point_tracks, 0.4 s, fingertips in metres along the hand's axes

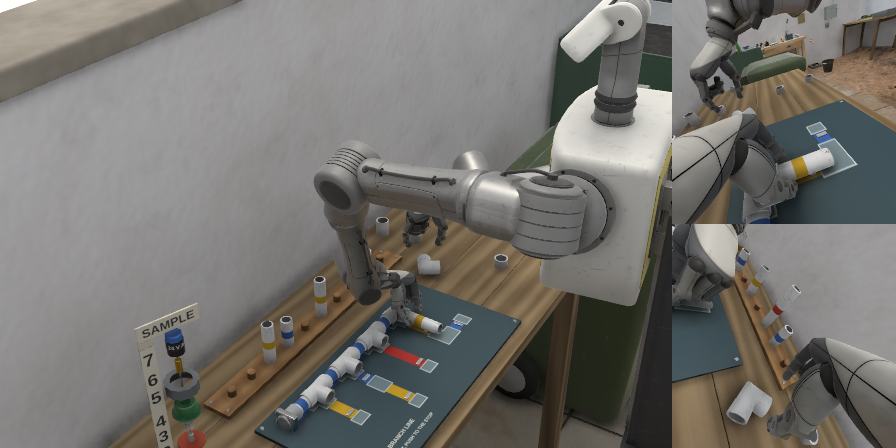R 218 45 2139, 3 77 64, -100 2 3, 37, tips 13 14 135, 16 87 136, 7 47 80, -11 44 72. L 175 210 1960, 32 89 33, -53 46 -71, 12, tips 15 -29 134, 17 -67 135, 7 -48 70, -11 -46 63. Base. Camera 1245, -4 -85 -52
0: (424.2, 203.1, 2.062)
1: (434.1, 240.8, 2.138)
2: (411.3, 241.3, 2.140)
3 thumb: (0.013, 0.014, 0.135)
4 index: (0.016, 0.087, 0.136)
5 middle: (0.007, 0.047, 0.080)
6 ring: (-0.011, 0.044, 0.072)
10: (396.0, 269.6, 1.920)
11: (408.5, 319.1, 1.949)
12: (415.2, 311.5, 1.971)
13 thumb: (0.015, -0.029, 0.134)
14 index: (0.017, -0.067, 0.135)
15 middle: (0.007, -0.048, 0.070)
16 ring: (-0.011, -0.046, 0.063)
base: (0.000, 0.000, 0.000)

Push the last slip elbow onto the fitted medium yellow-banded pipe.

0: (424.1, 204.6, 2.065)
1: (433.4, 242.2, 2.140)
2: (411.8, 242.7, 2.142)
3 thumb: (0.014, 0.017, 0.135)
4 index: (0.016, 0.084, 0.136)
6 ring: (-0.011, 0.044, 0.071)
10: (395.8, 269.5, 1.920)
11: (409.6, 317.6, 1.953)
12: (413.7, 312.9, 1.967)
13 thumb: (0.015, -0.035, 0.132)
14 index: (0.018, -0.061, 0.134)
